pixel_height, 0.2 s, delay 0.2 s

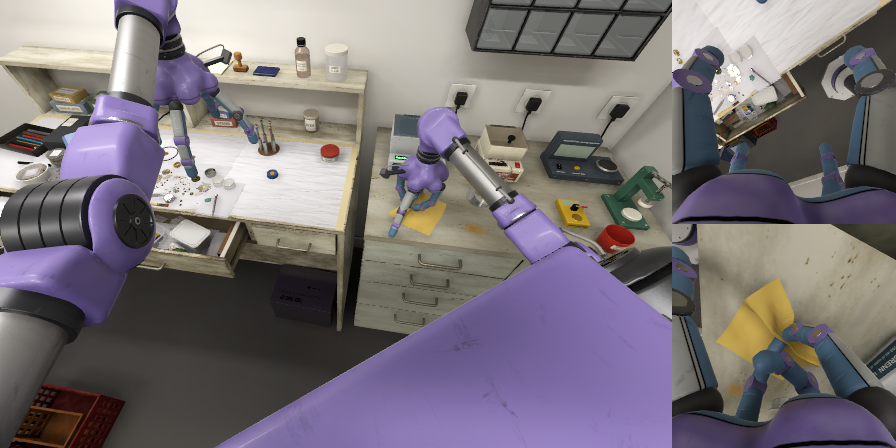R 233 657 602, -1 100 0, 56 0 83, 92, tips 0 -138 164, 10 0 177, 0 -26 114, -10 0 177. L -302 402 576, 0 100 0, 100 0 4, 195, tips 0 110 179, 110 0 179, 0 -110 179, -110 0 179. Camera 674, 0 78 63, 100 0 0

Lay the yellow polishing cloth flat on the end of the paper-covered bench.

R405193051504491509500t500501500i491500495m500500499r508500495 L203137272
